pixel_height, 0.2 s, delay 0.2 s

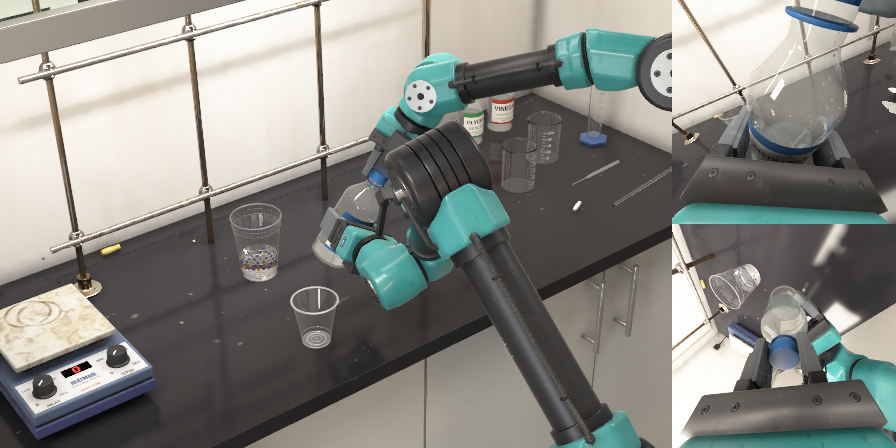R 47 881 1660, -50 87 0, 82 47 -33, 32. L -10 979 1656, -36 3 93, 82 48 30, 69. Camera 1123, -2 51 86, 100 3 0

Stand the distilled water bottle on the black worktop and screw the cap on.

R380174241452583500494 L347225145500500499494
